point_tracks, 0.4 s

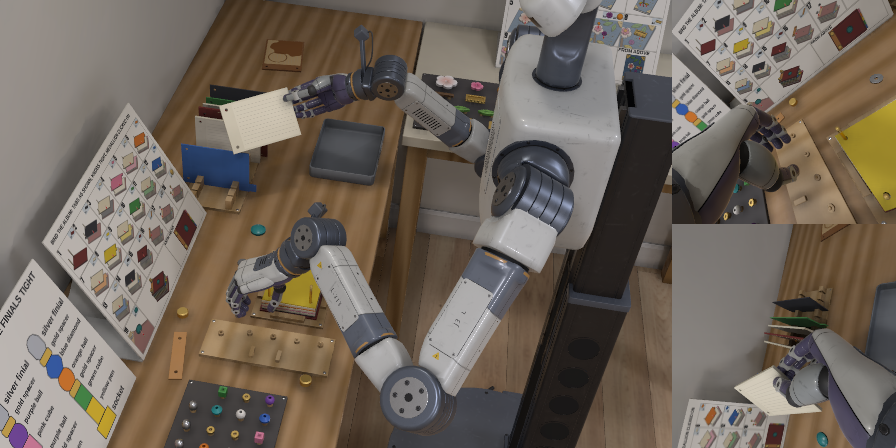R -101 -266 1960, -93 32 -17, -24 -16 96, 0, tips 16 40 123, 19 55 125, 4 54 124, -13 52 121, -27 53 109. L -140 144 1686, -6 75 66, 98 15 -9, 31, tips 15 -24 125, 21 -70 126, 4 -70 126, -12 -70 122, -28 -72 110. Base. Camera 1325, 6 -75 -66
0: (340.0, 79.9, 1.981)
1: (287.9, 96.9, 1.950)
2: (286.2, 96.6, 1.969)
3: (0.016, 0.040, 0.123)
4: (0.019, 0.055, 0.125)
5: (0.004, 0.054, 0.124)
6: (-0.013, 0.052, 0.121)
7: (-0.027, 0.053, 0.109)
10: (257.8, 254.4, 1.607)
11: (271.5, 304.7, 1.684)
12: (244.0, 300.2, 1.689)
13: (0.015, -0.024, 0.125)
14: (0.021, -0.070, 0.126)
15: (0.004, -0.070, 0.126)
16: (-0.012, -0.070, 0.122)
17: (-0.028, -0.072, 0.110)
base: (0.000, 0.000, 0.000)

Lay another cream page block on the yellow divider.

0: (330.9, 94.4, 1.961)
1: (290.2, 121.7, 1.902)
2: (287.4, 125.1, 1.920)
3: (0.017, 0.059, 0.114)
4: (0.020, 0.041, 0.119)
5: (0.004, 0.050, 0.123)
6: (-0.013, 0.051, 0.121)
7: (-0.027, 0.054, 0.109)
10: (257.8, 254.3, 1.608)
11: (271.4, 304.7, 1.685)
12: (244.0, 300.2, 1.689)
14: (0.021, -0.069, 0.126)
17: (-0.027, -0.072, 0.110)
